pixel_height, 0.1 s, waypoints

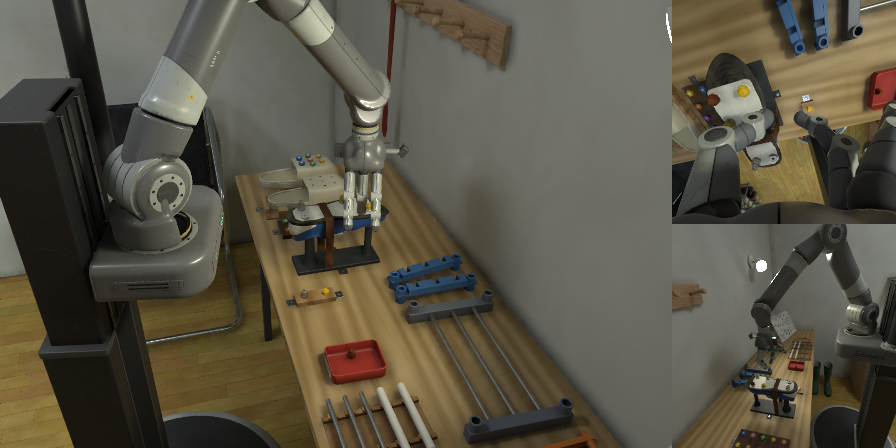R 74 708 1201, 0 100 -1, -4 -1 -100, 27, tips 0 -26 176, 30 124 157, 0 24 178, -30 124 157. Base. Camera 937, 1 54 84, 100 -2 0

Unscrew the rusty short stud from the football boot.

R362187235501542500499t500500500i500500500m500500500r500500500 B500500500
